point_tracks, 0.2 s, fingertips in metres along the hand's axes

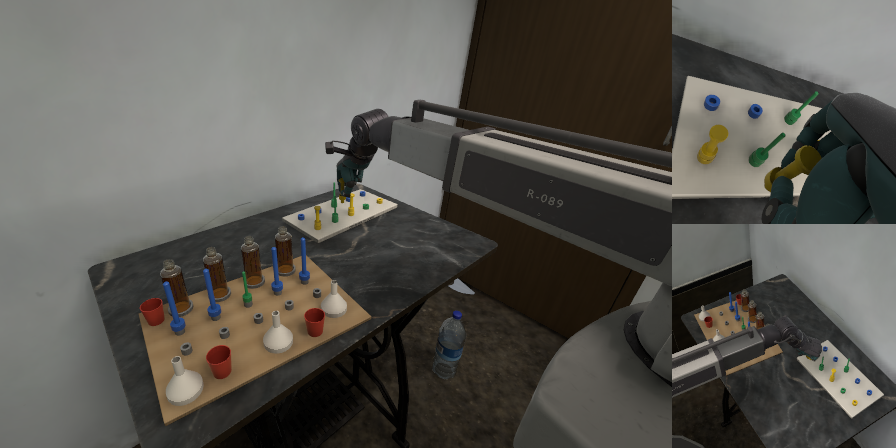R 20 -77 915, -9 91 41, -22 -42 88, 0, tips 18 37 104, 19 57 103, 7 32 71, -8 28 65, -17 31 57. Base. Camera 499, 1 -88 -48
0: (346.8, 150.9, 0.866)
1: (343.0, 196.1, 0.906)
2: (341.3, 193.6, 0.924)
3 thumb: (0.018, 0.037, 0.104)
4 index: (0.019, 0.057, 0.103)
5 middle: (0.007, 0.032, 0.071)
6 ring: (-0.008, 0.028, 0.065)
7 little: (-0.017, 0.031, 0.057)
base: (0.000, 0.000, 0.000)

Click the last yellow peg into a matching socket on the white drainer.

0: (357.1, 149.9, 0.910)
1: (352.9, 192.9, 0.951)
2: (351.0, 190.5, 0.968)
3 thumb: (0.018, 0.041, 0.102)
4 index: (0.020, 0.052, 0.100)
6 ring: (-0.008, 0.028, 0.064)
7 little: (-0.016, 0.031, 0.057)
